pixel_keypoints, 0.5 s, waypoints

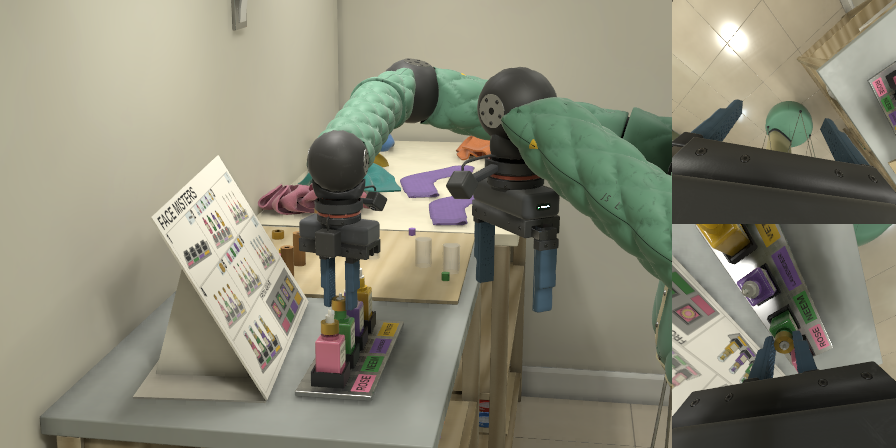R 7 111 1652, 2 97 26, 88 11 -46, 25. L 204 71 1296, 1 97 26, -41 -23 88, 110. Camera 642, -1 -97 -26

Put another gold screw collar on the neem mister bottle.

R502498501497613498509617504
